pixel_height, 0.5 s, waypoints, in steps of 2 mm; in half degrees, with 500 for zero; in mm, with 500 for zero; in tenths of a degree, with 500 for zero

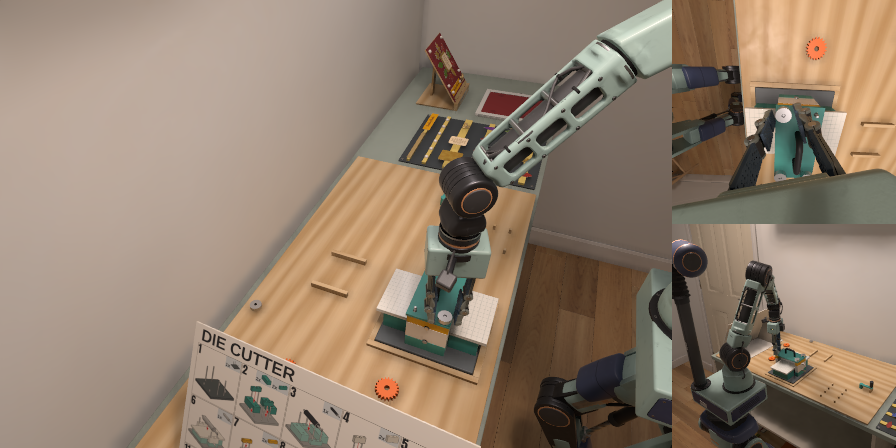R 170 689 544, 0 100 0, -99 0 12, 34. Base. Camera 1657, -3 65 76, 100 4 0

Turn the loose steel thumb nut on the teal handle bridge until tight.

R445311483500381500500 B500500500
